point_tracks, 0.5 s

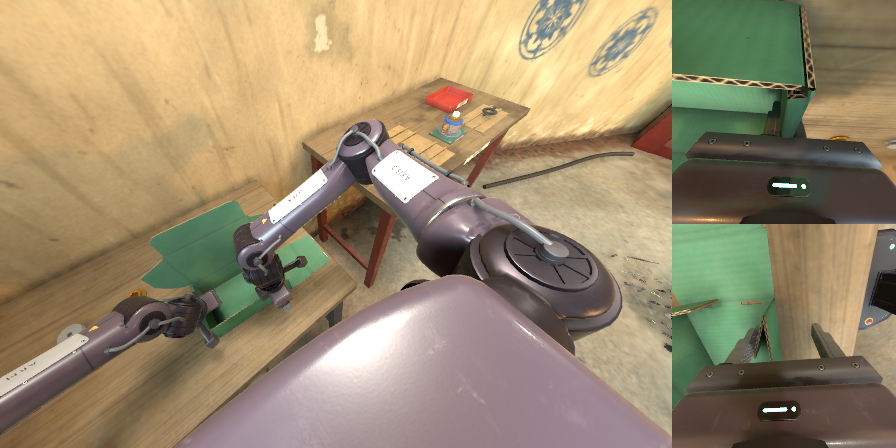R -168 215 674, -4 56 83, 61 67 -42, 78. L -393 243 672, -30 22 93, -79 48 -37, 9. Base. Head -38 53. Camera 707, 0 -61 -80
0: (271.2, 280.5, 0.575)
1: (271.2, 281.6, 0.695)
2: (287.5, 307.8, 0.653)
10: (192.4, 309.8, 0.561)
11: (199.1, 307.2, 0.667)
12: (209.0, 301.1, 0.678)
base: (0.000, 0.000, 0.000)
head: (-0.655, 0.921)

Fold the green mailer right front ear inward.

0: (268.4, 257.1, 0.588)
1: (268.9, 262.0, 0.708)
2: (284.6, 286.6, 0.667)
10: (194.9, 312.0, 0.570)
11: (200.7, 308.9, 0.676)
12: (211.4, 302.4, 0.688)
